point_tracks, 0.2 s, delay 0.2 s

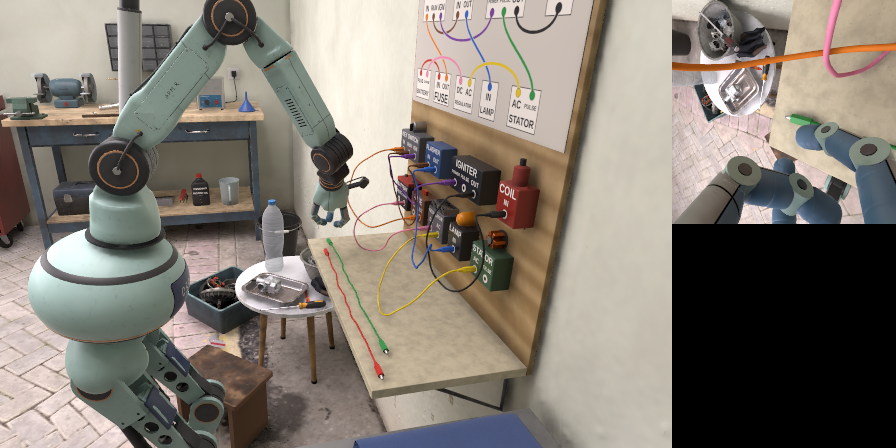R -14 -14 1288, -2 58 81, -16 80 -58, 28, tips 0 28 102, 16 10 147, -16 10 146. Base. Camera 547, 1 -93 -37
0: (330.4, 189.4, 1.191)
1: (331.4, 210.9, 1.302)
2: (328.5, 225.1, 1.275)
3: (0.000, 0.028, 0.102)
4: (0.016, 0.010, 0.147)
5: (-0.016, 0.010, 0.146)
base: (0.000, 0.000, 0.000)

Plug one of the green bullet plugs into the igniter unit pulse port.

0: (333.7, 201.0, 1.198)
1: (329.5, 220.5, 1.310)
2: (331.0, 235.2, 1.283)
